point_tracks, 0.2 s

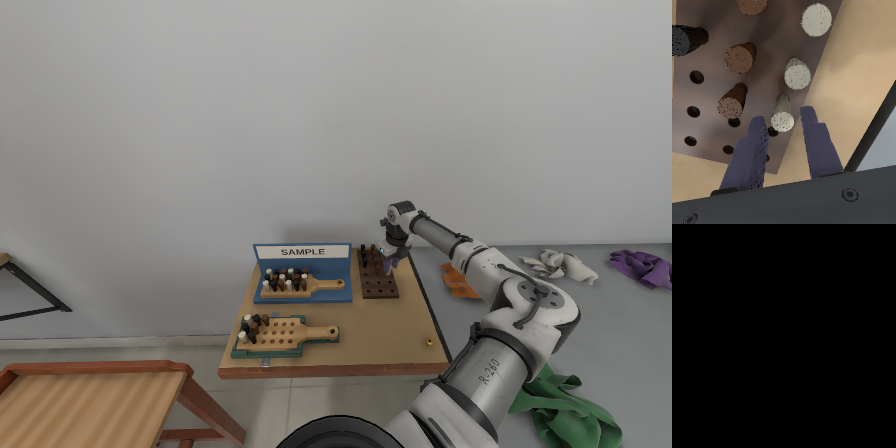R 190 148 780, 1 80 60, 86 -31 41, 28. Base. Camera 647, 0 -80 -60
0: (394.9, 239.4, 0.708)
1: (384.3, 268.2, 0.770)
2: (394.7, 262.8, 0.790)
base: (0.000, 0.000, 0.000)

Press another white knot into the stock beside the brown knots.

0: (394.6, 240.6, 0.711)
1: (384.1, 269.2, 0.773)
2: (394.5, 263.7, 0.793)
